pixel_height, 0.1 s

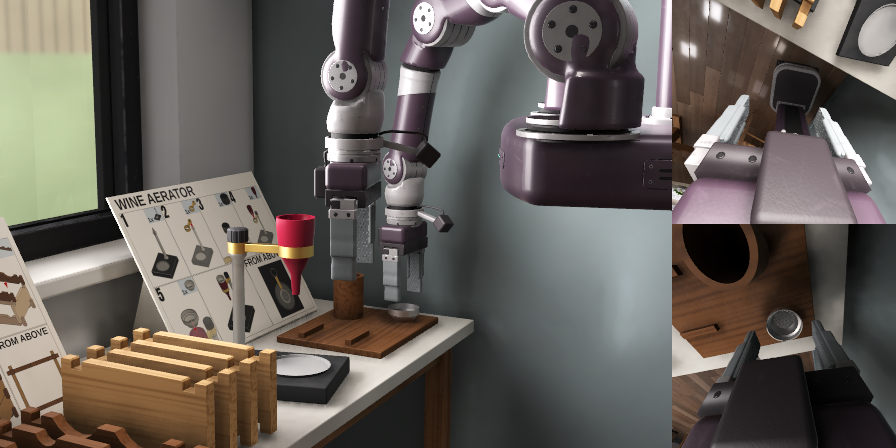R 125 412 1706, 1 100 -1, 53 0 85, 76. L 22 241 1146, 0 100 0, 24 0 97, 94. Base. Camera 481, 0 17 99, 100 0 0

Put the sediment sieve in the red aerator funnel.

R403296057 L353260240 B500500500
